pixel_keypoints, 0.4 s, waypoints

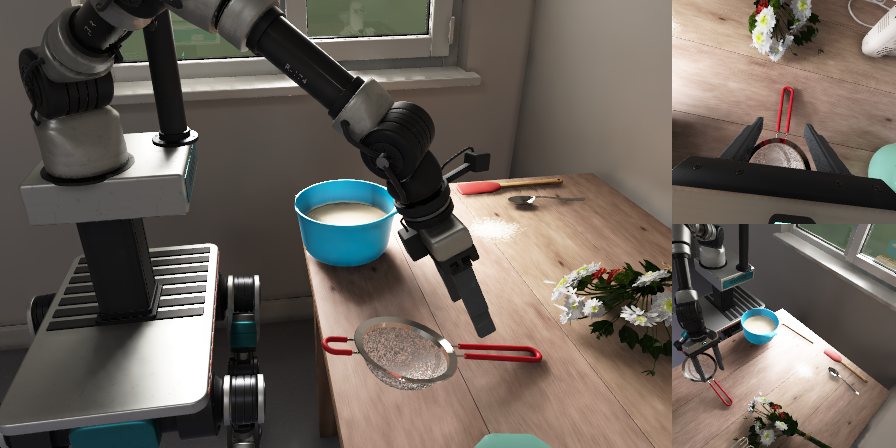R 186 116 763, 42 78 47, 21 42 -88, 76. Camera 579, -1 -88 -48

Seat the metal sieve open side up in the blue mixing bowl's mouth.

R607547510622613509651673510
